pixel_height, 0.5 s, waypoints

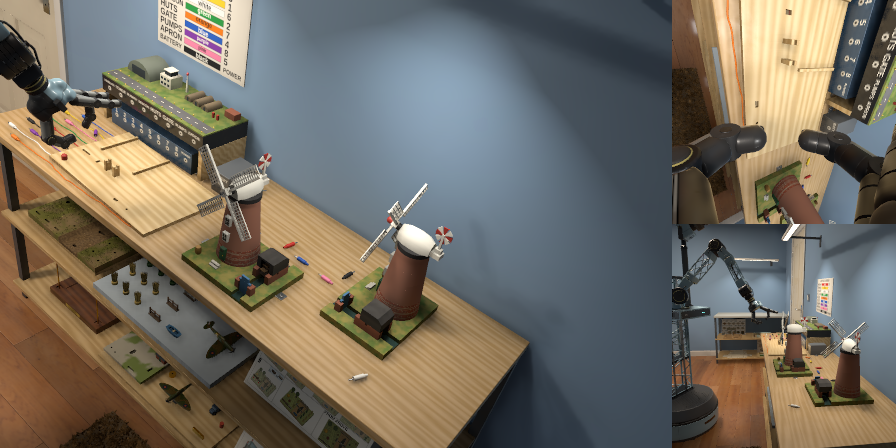R -530 890 1469, 41 84 36, 53 -53 66, 30, tips 0 -29 159, 30 121 160, 0 24 160, -30 121 161. Base. Camera 1106, 11 58 80, 98 -18 0

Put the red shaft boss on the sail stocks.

R061137108469501537501t500501500i500505496m500501500r500505495 B500500500
